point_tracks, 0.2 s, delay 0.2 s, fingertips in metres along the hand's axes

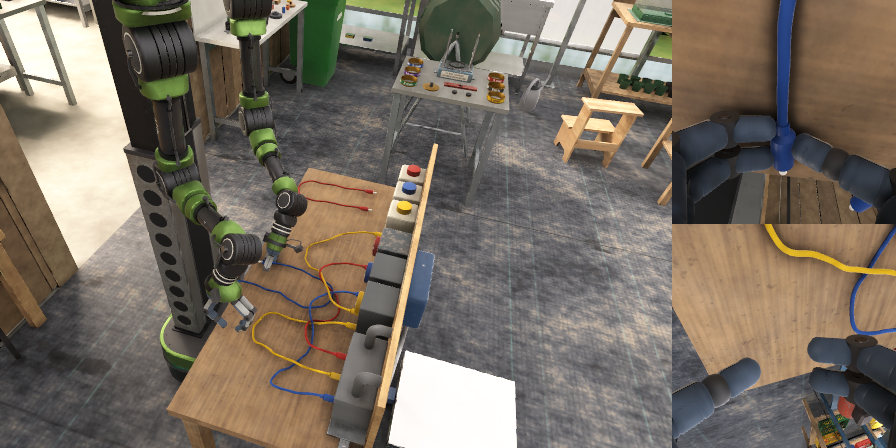R -262 263 1109, 11 92 37, 96 1 -29, 30, tips 0 -24 130, 12 23 131, -12 24 131. L -222 131 1436, -33 67 67, -19 65 -74, 9, tips 0 13 128, 12 -13 129, -12 -13 130. Base. Camera 1895, 8 -74 -67
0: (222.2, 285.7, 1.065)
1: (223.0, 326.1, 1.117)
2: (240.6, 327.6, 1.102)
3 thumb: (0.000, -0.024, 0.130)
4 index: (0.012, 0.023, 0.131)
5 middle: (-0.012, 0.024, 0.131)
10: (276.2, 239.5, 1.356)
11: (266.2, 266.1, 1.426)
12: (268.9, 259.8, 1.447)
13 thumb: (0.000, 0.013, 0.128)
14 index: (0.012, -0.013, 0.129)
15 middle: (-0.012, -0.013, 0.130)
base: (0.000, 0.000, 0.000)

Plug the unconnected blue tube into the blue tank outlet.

0: (222.3, 285.7, 1.065)
1: (223.1, 326.0, 1.116)
2: (240.7, 327.5, 1.102)
10: (276.3, 239.9, 1.357)
11: (266.7, 265.4, 1.430)
12: (268.6, 261.0, 1.445)
13 thumb: (0.000, -0.007, 0.112)
14 index: (0.012, 0.003, 0.120)
15 middle: (-0.012, 0.006, 0.120)
